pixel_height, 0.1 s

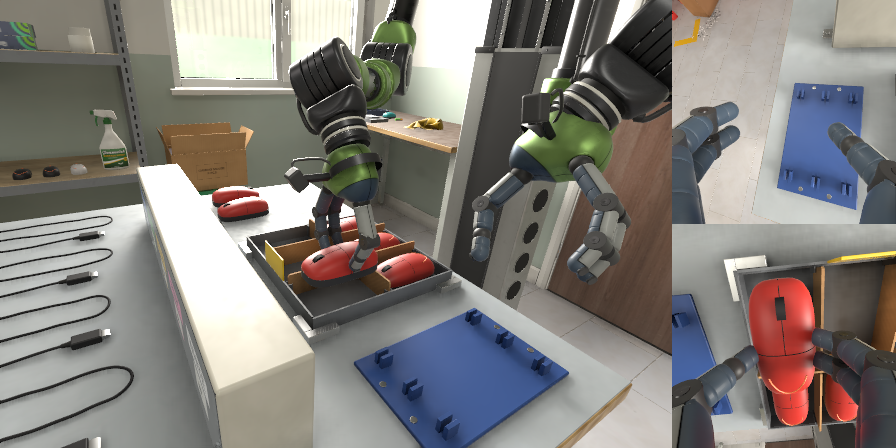R 22 245 447, -1 100 2, -51 -2 86, 44, tips 0 -30 144, 12 30 146, -12 32 146. L 192 161 303, -34 76 -56, -57 30 76, 79, tips 0 49 146, 12 -48 146, -12 -48 147. Camera 333, 2 41 91, 100 -4 0

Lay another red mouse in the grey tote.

R342252086501500501485t500529489i500476493m500476493 L527252172500500500501t500500500i500499500m500500500
